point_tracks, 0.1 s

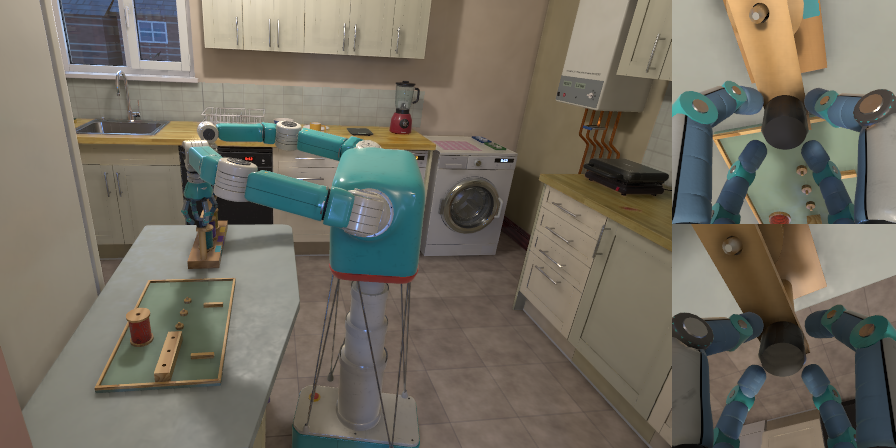R -465 -129 1600, -5 92 39, -51 -36 78, 40, tips 0 -27 123, 27 0 123, 0 27 123, -27 0 123. L -422 -15 1335, -6 92 39, 76 -21 62, 39, tips 0 27 123, 27 0 123, 0 -26 123, -27 0 123. Base. Camera 703, 5 -92 -39
0: (208.5, 157.2, 1.553)
1: (213.0, 191.0, 1.577)
2: (208.4, 186.2, 1.624)
3: (0.000, -0.027, 0.123)
4: (0.027, 0.000, 0.123)
5: (0.000, 0.027, 0.123)
6: (-0.027, 0.000, 0.123)
10: (197.1, 181.5, 1.288)
11: (208.6, 216.4, 1.353)
12: (190.4, 220.3, 1.317)
13: (0.000, 0.027, 0.123)
14: (0.027, 0.000, 0.123)
15: (0.000, -0.026, 0.123)
16: (-0.027, 0.000, 0.123)
base: (0.000, 0.000, 0.000)

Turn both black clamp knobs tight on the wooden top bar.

0: (208.4, 157.2, 1.553)
1: (216.5, 190.3, 1.586)
2: (204.9, 187.0, 1.615)
10: (197.4, 181.7, 1.289)
11: (205.9, 215.4, 1.361)
12: (193.2, 221.7, 1.309)
14: (0.027, 0.000, 0.124)
15: (0.000, -0.027, 0.123)
